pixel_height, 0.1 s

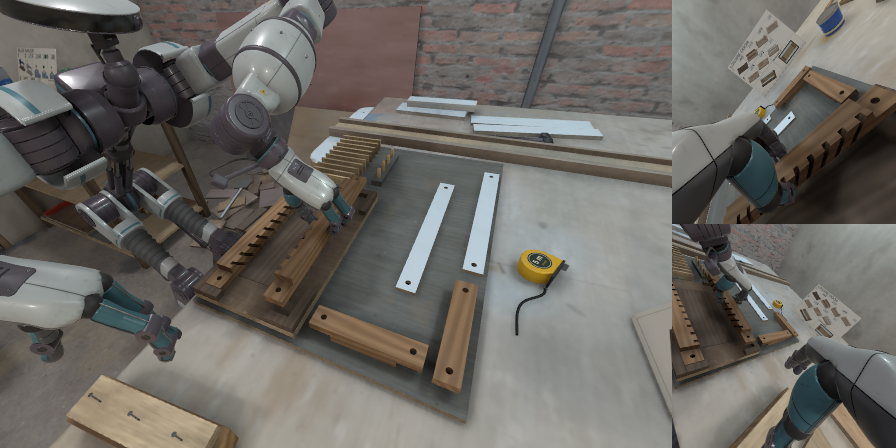R -305 337 191, 0 100 -1, 100 0 8, 119, tips 21 -14 152, 30 130 154, 6 130 155. L -60 425 504, 13 96 25, -90 0 44, 34, tips 21 -30 153, 29 -84 155, 6 -84 154. Base. Camera 525, -5 65 76, 100 8 0

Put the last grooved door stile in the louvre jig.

R108343189t500500500 L323224092501500499485t504464488i500526492m500511497 B500500500
